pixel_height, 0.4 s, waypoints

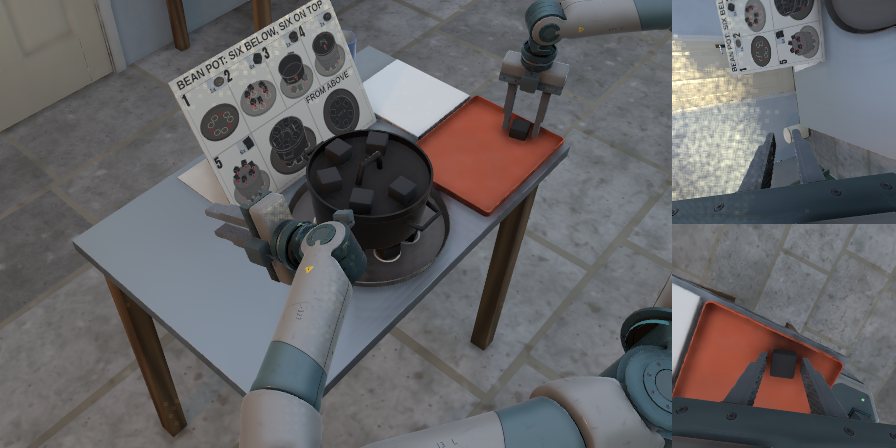R 407 1013 1214, 1 100 0, 91 -1 -42, 54. L -178 813 747, -68 41 61, 30 91 -27, 28. Base. Camera 1040, 0 74 67, 100 0 0

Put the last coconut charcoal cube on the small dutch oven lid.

R520126025500500501460 L219220228 B500500500
